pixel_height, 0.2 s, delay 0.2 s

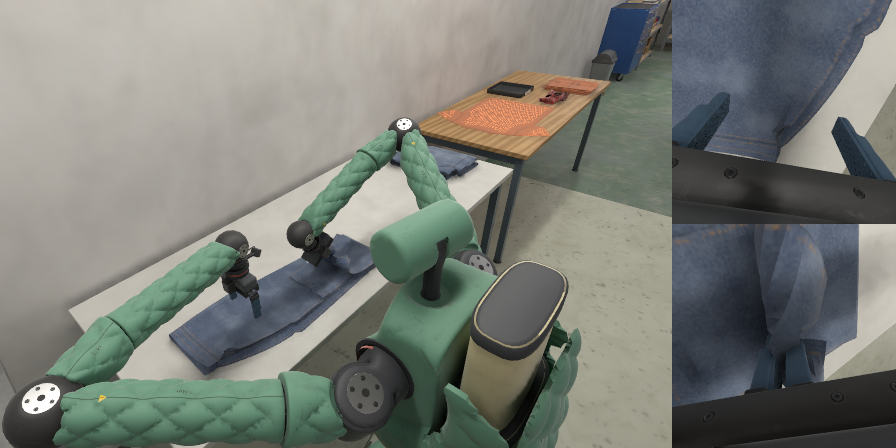R -62 882 1096, 39 82 42, 55 -57 61, 6. L -304 826 831, -1 100 0, 74 0 -67, 104. Base. Camera 955, -3 56 83, 100 5 0

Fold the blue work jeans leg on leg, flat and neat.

R327263055500500500498 L244303129500500500500 B500500500
